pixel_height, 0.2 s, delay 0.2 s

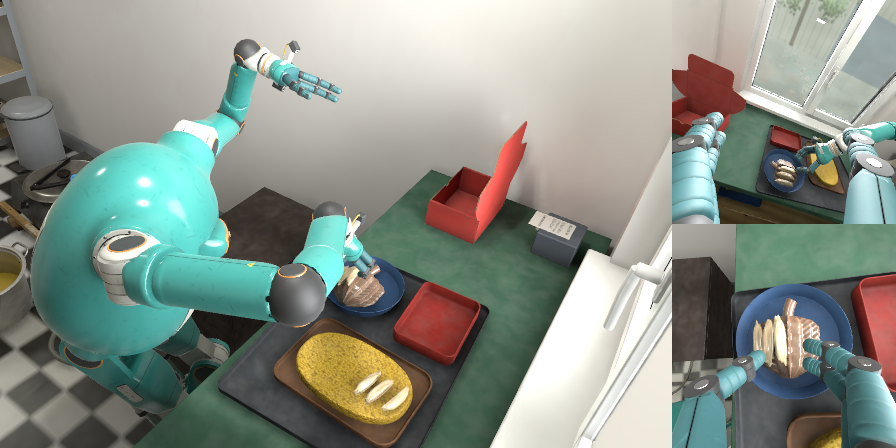R 91 876 965, 27 88 40, 82 1 -57, 41, tips 0 -29 145, 12 29 147, -12 28 146. L -3 576 1246, 82 18 -54, -46 -34 -82, 126, tips 0 75 145, 12 -74 147, -12 -74 147. Base. Camera 986, 4 62 79, 100 -6 0

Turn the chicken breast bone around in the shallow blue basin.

R353263104490497511500t500499500i500500500m500500500 L320093410 B500500500
